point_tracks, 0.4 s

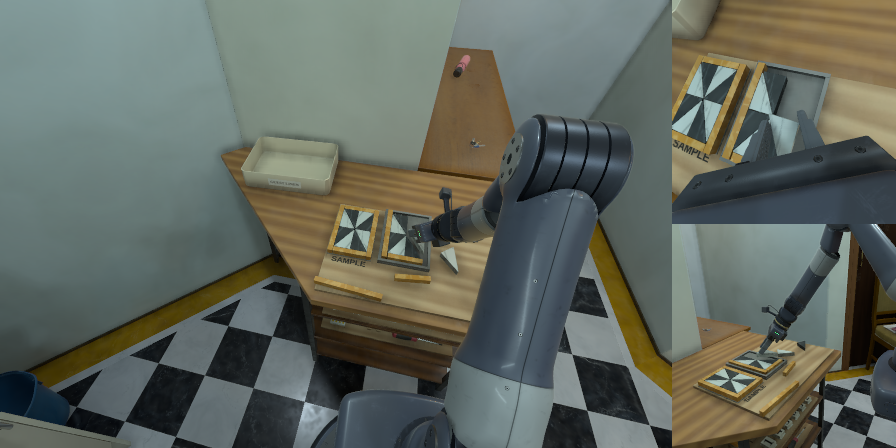R 240 20 873, -20 9 98, 95 -25 21, 39. Base. Camera 750, 0 -65 -76
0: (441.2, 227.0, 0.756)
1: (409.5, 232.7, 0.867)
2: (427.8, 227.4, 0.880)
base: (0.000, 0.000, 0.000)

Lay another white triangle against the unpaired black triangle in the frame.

0: (439.6, 231.9, 0.771)
1: (410.3, 236.4, 0.883)
2: (425.0, 232.1, 0.893)
